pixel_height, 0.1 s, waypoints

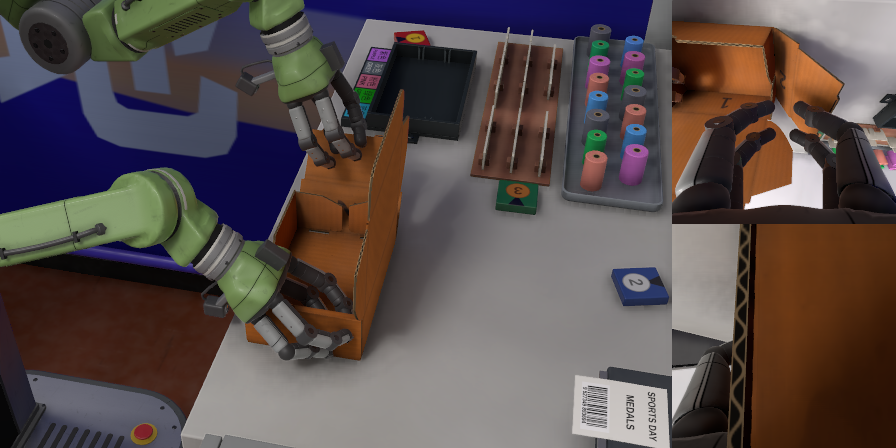R -4 774 747, 79 59 -18, 23 0 97, 4, tips 19 -14 142, 18 5 139, -18 5 143, -18 -14 143. L 5 684 986, 41 90 -17, 23 8 97, 20, tips 18 18 146, 18 -18 146, -18 -17 146, -18 15 145. Base. Camera 805, 0 63 77, 100 1 0

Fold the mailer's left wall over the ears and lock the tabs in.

R336338024499501497496t500517491i500484491m500466474r500532481 L354119135488504515525t500513500i500487500m500487500r500516501 B499500500
